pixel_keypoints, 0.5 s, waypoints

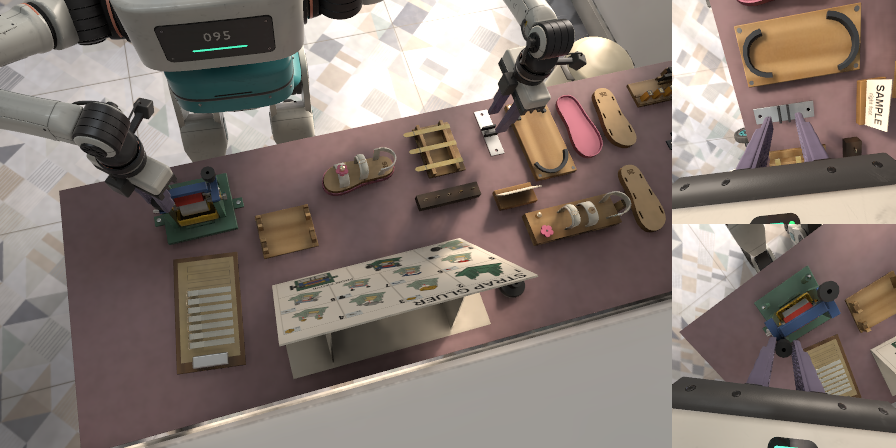R -337 -44 917, -4 34 94, 89 43 -12, 27. L 369 -239 1092, -4 33 94, 24 92 -32, 38. Base. Camera 999, 4 -33 -94

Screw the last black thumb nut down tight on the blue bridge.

R301423500324450504321479496 L681294499 B500500500
